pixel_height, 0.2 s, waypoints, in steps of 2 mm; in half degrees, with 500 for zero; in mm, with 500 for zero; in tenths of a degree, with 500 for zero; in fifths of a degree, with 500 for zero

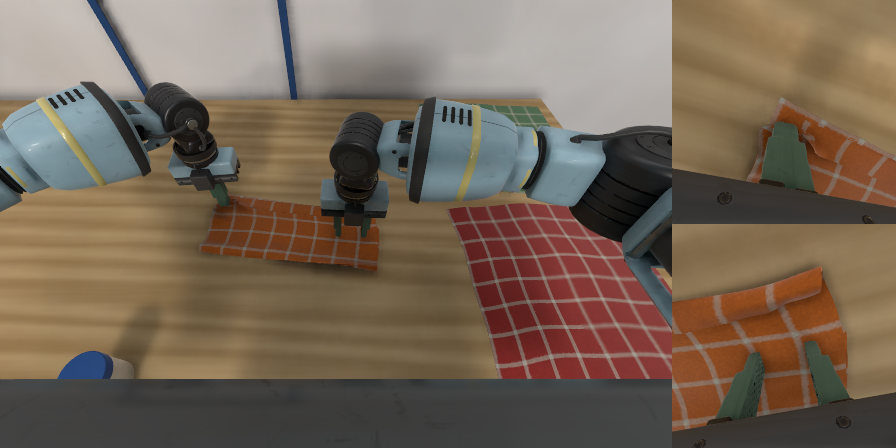R 30 462 309, -1 100 0, 100 1 -4, 40. L -243 461 388, 1 100 0, 100 -1 9, 0. Base. Head 0 55. Camera 1276, 0 82 57, 100 0 0

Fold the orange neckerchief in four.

R351226412500500500501 L220196411500500500540 B499500500 E503501
